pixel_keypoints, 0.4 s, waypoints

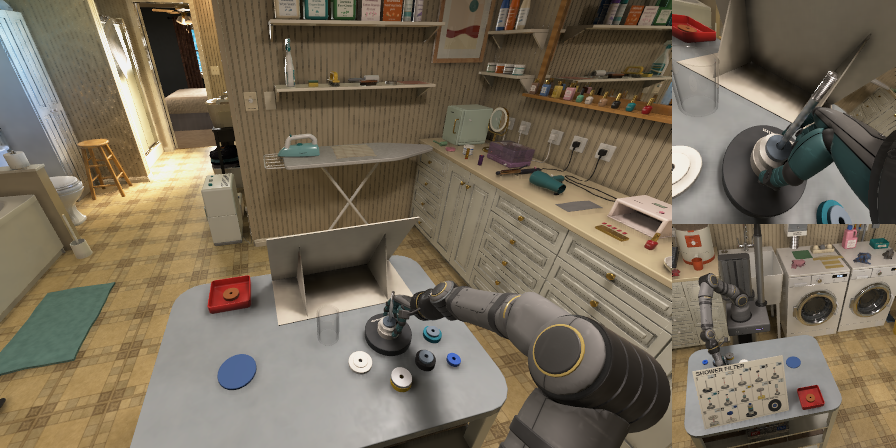R 142 259 785, -34 84 43, -18 -50 84, 38, tips 12 5 104, 13 73 105, 5 37 59. Base. Camera 1537, 0 -86 -51

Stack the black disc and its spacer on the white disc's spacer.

R573592495557658491549629500t500499500i500500500m500500502 B500499500
